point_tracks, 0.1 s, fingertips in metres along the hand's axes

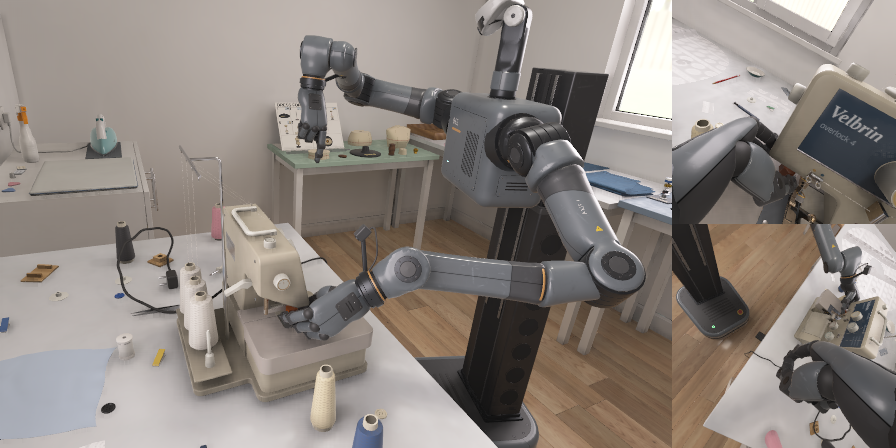R -73 -221 1144, -33 56 76, 22 83 -51, 0, tips 35 77 95, 30 110 121, 6 40 65, -13 38 60. L -76 162 775, -71 26 66, 50 -48 73, 6, tips 16 -30 123, 25 -60 125, 6 -45 64, -14 -43 57. Base. Camera 1312, 6 -92 -38
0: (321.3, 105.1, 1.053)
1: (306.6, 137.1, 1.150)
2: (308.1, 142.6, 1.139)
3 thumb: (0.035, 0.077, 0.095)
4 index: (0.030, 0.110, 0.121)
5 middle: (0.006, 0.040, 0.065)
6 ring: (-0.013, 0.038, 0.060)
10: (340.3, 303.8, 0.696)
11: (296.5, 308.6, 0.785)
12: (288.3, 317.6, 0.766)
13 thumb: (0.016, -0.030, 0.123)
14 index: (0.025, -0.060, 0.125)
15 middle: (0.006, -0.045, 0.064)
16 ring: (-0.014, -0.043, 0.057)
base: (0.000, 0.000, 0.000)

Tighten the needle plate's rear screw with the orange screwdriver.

0: (321.2, 105.1, 1.053)
1: (306.6, 137.1, 1.150)
2: (308.0, 142.6, 1.139)
3 thumb: (0.035, 0.077, 0.094)
4 index: (0.029, 0.110, 0.121)
10: (340.1, 305.1, 0.697)
11: (295.5, 310.7, 0.783)
12: (289.2, 317.7, 0.769)
13 thumb: (0.022, -0.053, 0.115)
14 index: (0.023, -0.036, 0.114)
16 ring: (-0.013, -0.043, 0.057)
base: (0.000, 0.000, -0.001)
